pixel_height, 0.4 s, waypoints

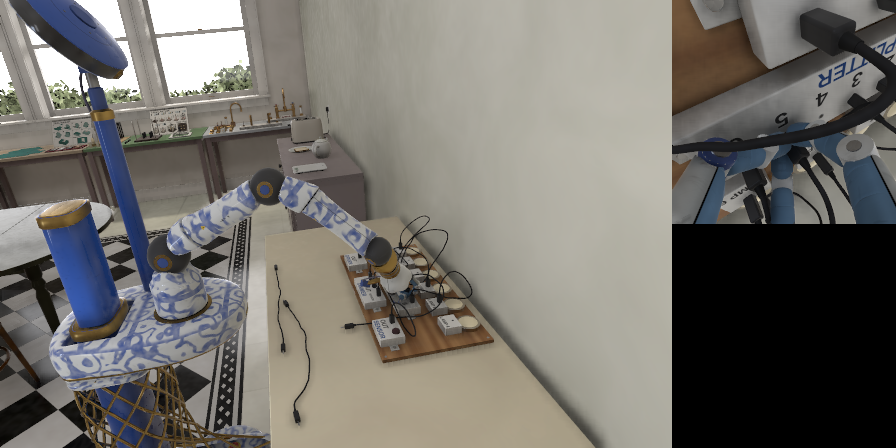R 150 702 1120, 34 82 45, 47 -57 67, 2, tips 0 -2 143, 11 5 146, -11 5 145. Base. Camera 750, -3 38 93, 100 9 0

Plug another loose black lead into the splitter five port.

R405293048500500501498t500495501i493498496m506498497 B500500500
